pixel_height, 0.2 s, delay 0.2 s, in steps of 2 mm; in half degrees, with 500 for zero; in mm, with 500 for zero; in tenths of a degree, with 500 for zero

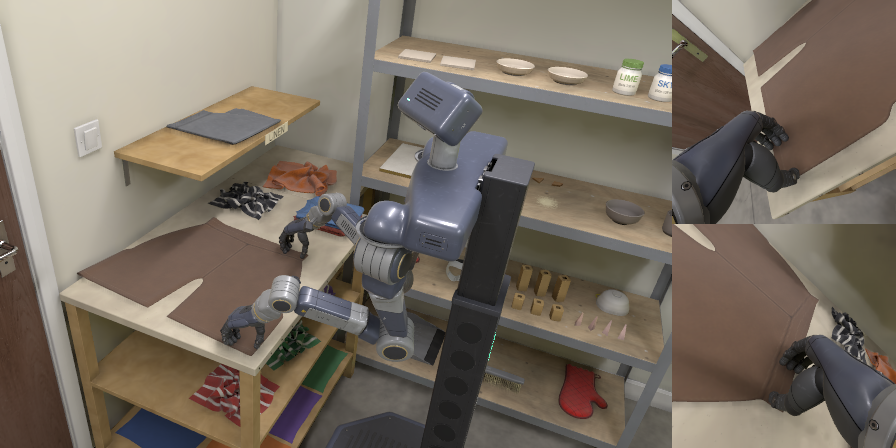R -63 1021 1546, -1 100 0, -90 -1 43, 45, tips 15 17 125, 21 77 125, 4 77 125, -12 78 122, -28 79 109. L -159 1022 1120, -1 100 1, 90 1 -43, 45, tips 15 -17 124, 21 -77 125, 4 -77 125, -12 -77 122, -27 -79 109. Base. Camera 1837, 4 50 86, 100 -7 0

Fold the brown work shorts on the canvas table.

R293252406500500499490t500504500i500494501m500495501r500495500l500496500 L246340406500500499491t500496500i500505500m500504500r500505500l500503500
